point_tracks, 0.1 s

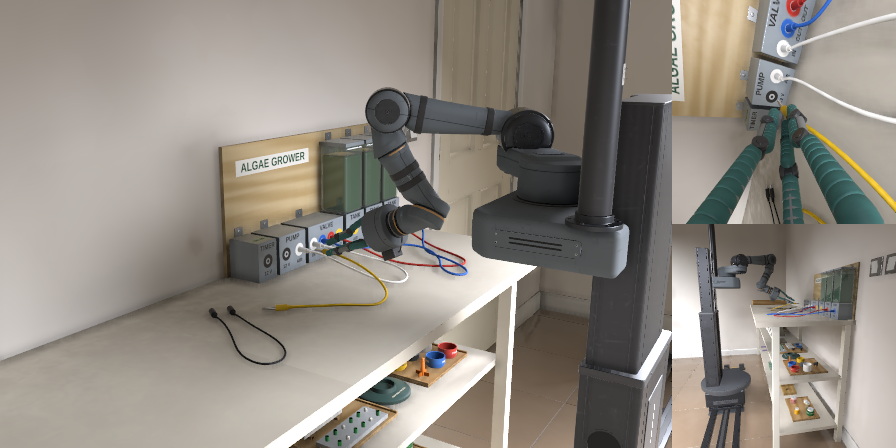R -6 58 1720, -70 29 65, 71 31 63, 16. Base. Camera 1414, -1 -97 -24
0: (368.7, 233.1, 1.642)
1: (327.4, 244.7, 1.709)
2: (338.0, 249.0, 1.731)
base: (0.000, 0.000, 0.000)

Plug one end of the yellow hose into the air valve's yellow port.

0: (379.2, 226.4, 1.699)
1: (340.7, 239.0, 1.770)
2: (346.3, 241.4, 1.783)
